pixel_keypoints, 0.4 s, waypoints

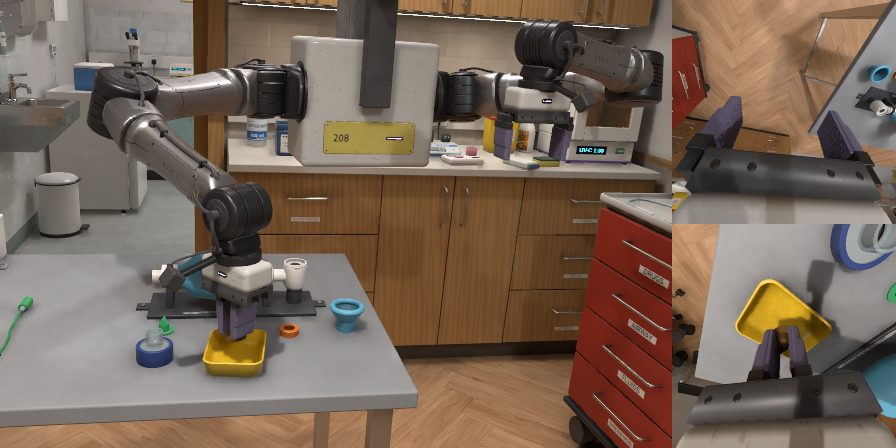R -145 147 931, -5 96 29, -78 -22 59, 15. L 326 -122 1073, -6 96 29, -97 2 -26, 94. Base. Camera 474, 6 -96 -29

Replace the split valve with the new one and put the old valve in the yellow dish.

R401556507405674511396667502 L702282500 B500500500
